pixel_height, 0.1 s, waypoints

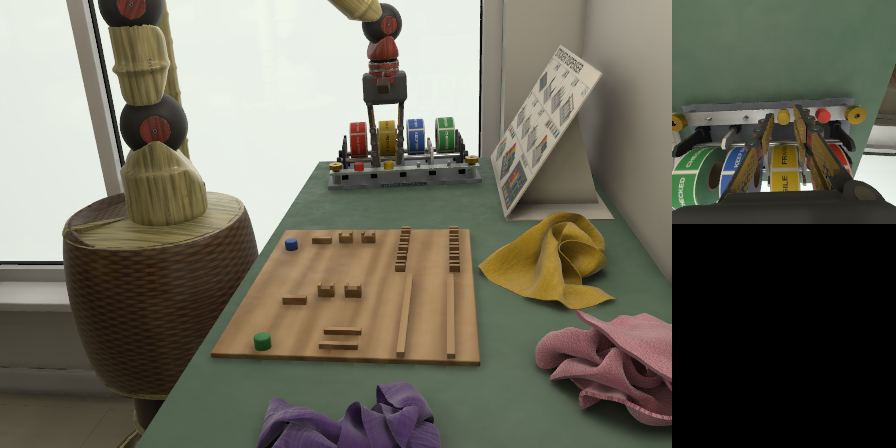R 88 379 1367, 0 100 0, -100 0 6, 32. Camera 450, -3 36 93, 100 7 0

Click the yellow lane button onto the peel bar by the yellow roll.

R387154071500500501501
